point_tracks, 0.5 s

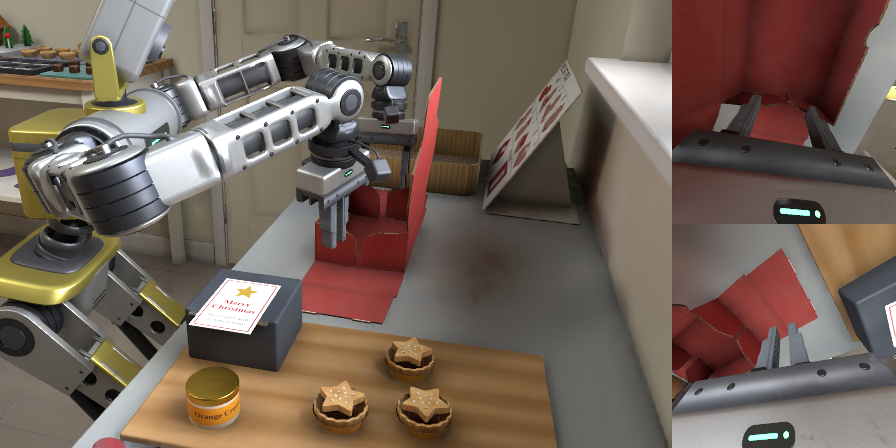R -3 17 879, 0 87 49, -58 40 -71, 14. L 94 -85 1183, -5 97 24, -97 -11 23, 63. Base. Camera 480, 2 -92 -40
0: (333.0, 158.6, 0.820)
1: (339.6, 229.9, 0.891)
2: (326.2, 239.6, 0.867)
10: (387.3, 117.6, 1.155)
11: (362.4, 177.8, 1.193)
12: (404.2, 181.6, 1.174)
base: (0.000, 0.000, 0.000)

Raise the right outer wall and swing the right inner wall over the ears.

0: (339.8, 209.0, 0.797)
1: (340.8, 281.5, 0.863)
2: (334.8, 293.5, 0.833)
10: (389.0, 124.6, 1.160)
11: (363.2, 184.0, 1.199)
12: (405.2, 188.4, 1.180)
